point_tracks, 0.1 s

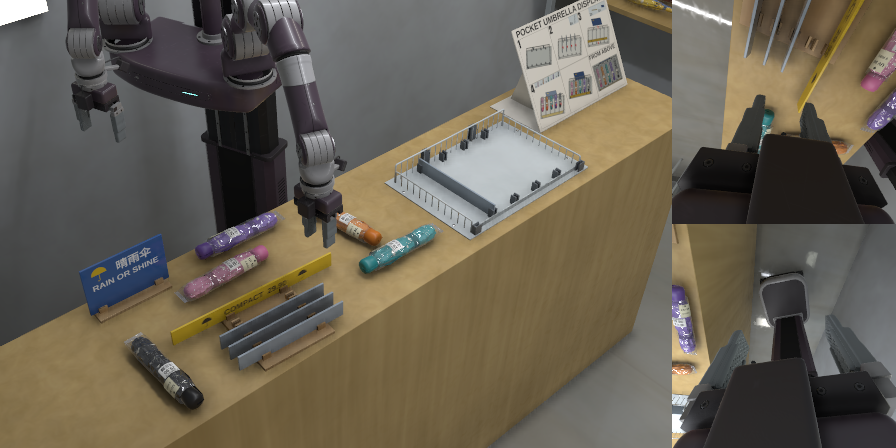R -546 -221 1963, 1 77 64, -88 -30 37, 94. L -35 24 1778, 2 77 64, -74 -42 53, 44. Base. Camera 2277, -1 -77 -63
0: (92.2, 83.7, 1.886)
1: (121.0, 135.0, 1.942)
2: (83.2, 122.5, 1.984)
10: (316.7, 189.3, 1.701)
11: (307.8, 227.7, 1.795)
12: (329.8, 240.6, 1.761)
base: (0.000, 0.000, 0.000)

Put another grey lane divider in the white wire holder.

0: (92.1, 83.7, 1.887)
1: (120.9, 135.0, 1.942)
2: (83.2, 122.5, 1.984)
10: (299.7, 197.3, 1.670)
11: (292.9, 235.4, 1.765)
12: (311.9, 250.5, 1.727)
